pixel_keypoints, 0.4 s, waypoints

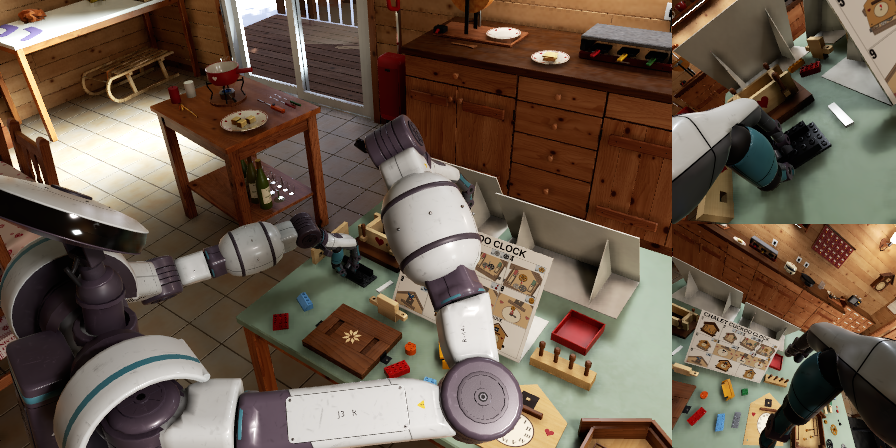R 202 -12 1250, 9 82 57, 80 -40 45, 119, tips 21 -14 152, 30 130 154, 6 130 155. L 36 148 1982, 14 79 59, -74 48 -47, 10, tips 21 -42 153, 33 -73 154, 9 -71 154. Base. Camera 1295, -9 -81 -58

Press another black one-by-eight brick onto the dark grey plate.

R597414500 L505524501506571499514562502t500501500i500499500m499499500 B500500500
